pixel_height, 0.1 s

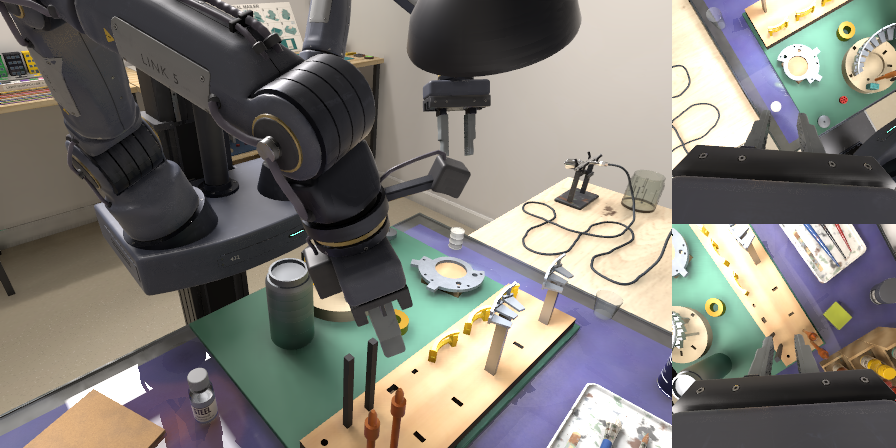R 49 303 313, 29 95 7, 20 0 -98, 27. L 223 289 761, 4 91 -42, -100 0 -9, 35. Base. Camera 488, 0 51 86, 100 0 0

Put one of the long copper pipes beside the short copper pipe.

R398361185500503495500 L456148199 B500500500
